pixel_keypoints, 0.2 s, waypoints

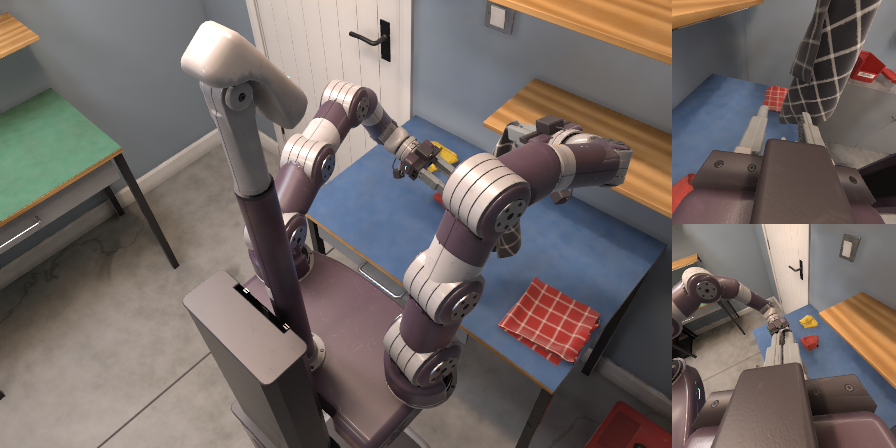R 346 -175 1068, -33 -36 87, 91 -36 20, 6. L 287 -102 1409, 73 64 -24, -67 60 -43, 45. Base. Camera 2066, -9 -64 -76

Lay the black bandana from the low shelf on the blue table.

R722384499674364500684359499 L573404487606457488620430493 B500500500
